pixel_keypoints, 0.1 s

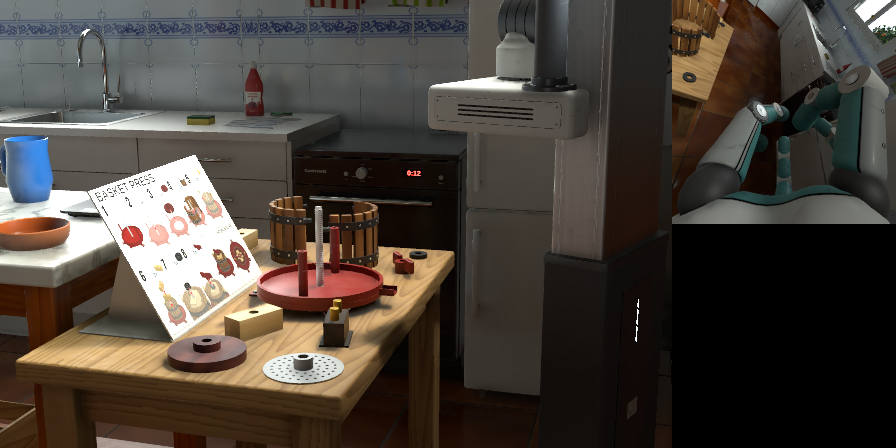R 500 -317 2177, -77 17 61, 62 -1 78, 54, tips 0 -4 143, 26 -8 108, 30 41 146, -30 41 146, -25 -9 108. Base. Camera 578, -2 -97 -23

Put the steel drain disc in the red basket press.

R766285502708302501724307503t500500500i500500500m500500500r500500500l500500500
